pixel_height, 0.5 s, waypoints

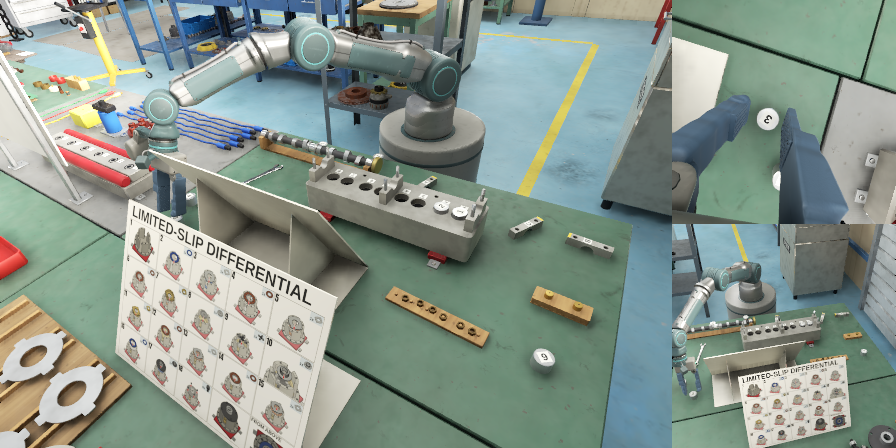R -474 575 788, -20 93 -30, -83 0 55, 42. Base. Camera 633, -4 64 77, 100 7 0

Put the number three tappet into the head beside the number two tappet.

R169216025 B500500500
